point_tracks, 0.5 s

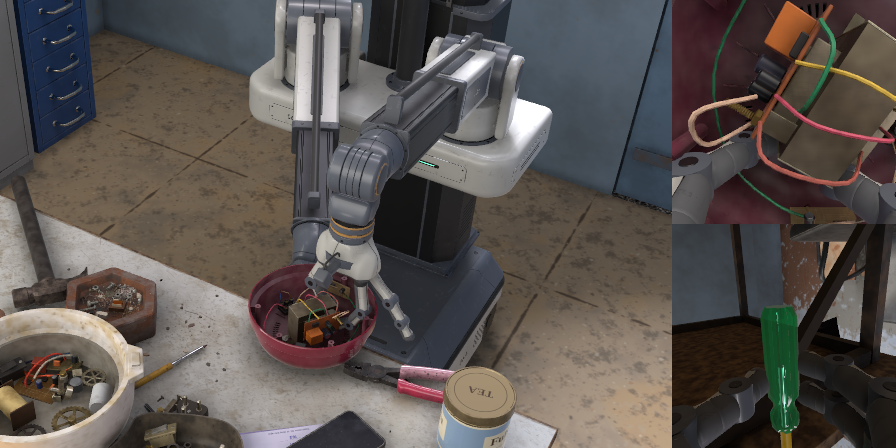R -7 241 1505, 15 59 -79, 99 -3 16, 15, tips 0 -17 145, 12 15 146, -12 15 146. L 7 131 1417, -9 81 58, -84 -37 39, 51, tips 0 14 140, 12 -5 143, -12 -102 129. Camera 1753, 6 -80 -60
0: (319.5, 328.5, 1.601)
1: (318.7, 382.5, 1.503)
2: (341.5, 381.1, 1.508)
3: (0.000, -0.017, 0.145)
4: (0.012, 0.015, 0.146)
5: (-0.012, 0.015, 0.146)
10: (347.9, 248.1, 1.347)
11: (319.3, 304.7, 1.431)
12: (361.2, 324.9, 1.403)
13: (0.000, 0.014, 0.140)
14: (0.012, -0.005, 0.143)
15: (-0.012, -0.102, 0.129)

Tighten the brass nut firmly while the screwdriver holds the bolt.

0: (319.6, 327.8, 1.599)
1: (323.7, 381.2, 1.502)
2: (336.9, 380.5, 1.506)
3: (0.000, 0.007, 0.133)
4: (0.012, -0.001, 0.139)
5: (-0.012, 0.000, 0.141)
10: (347.5, 249.4, 1.349)
11: (318.1, 305.3, 1.434)
12: (361.9, 326.5, 1.405)
13: (0.000, 0.017, 0.143)
14: (0.012, -0.008, 0.146)
